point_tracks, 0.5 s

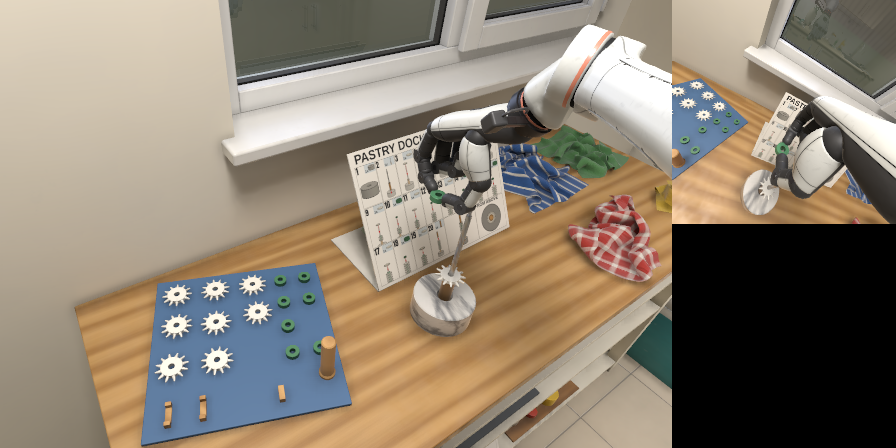R 169 -40 722, -14 78 61, -46 -59 66, 9, tips 25 44 154, 25 86 156, 9 64 89, -14 60 80, -31 59 73. Base. Camera 725, 4 -76 -65
0: (460.7, 132.0, 0.649)
1: (443.4, 203.4, 0.713)
2: (432.5, 193.6, 0.732)
3: (0.025, 0.044, 0.154)
4: (0.025, 0.086, 0.156)
5: (0.009, 0.064, 0.089)
6: (-0.014, 0.060, 0.080)
7: (-0.031, 0.059, 0.073)
base: (0.000, 0.000, 0.000)

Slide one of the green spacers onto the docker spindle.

0: (508.2, 131.0, 0.664)
1: (485.5, 199.6, 0.730)
2: (477.4, 193.1, 0.743)
3: (0.025, 0.048, 0.153)
4: (0.026, 0.081, 0.155)
6: (-0.015, 0.060, 0.080)
7: (-0.030, 0.059, 0.073)
